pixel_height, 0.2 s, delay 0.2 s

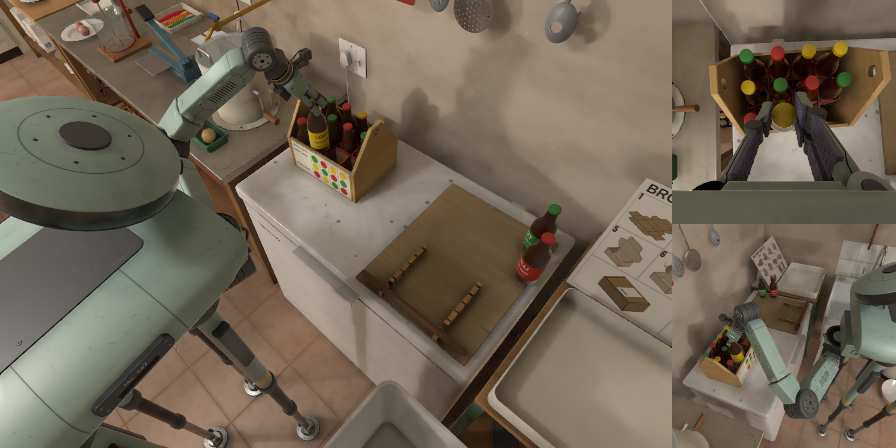R -118 674 906, 37 86 33, 67 0 -74, 27. Base. Camera 945, -7 81 59, 100 8 0

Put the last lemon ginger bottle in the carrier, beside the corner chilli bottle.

R315118217500500500474
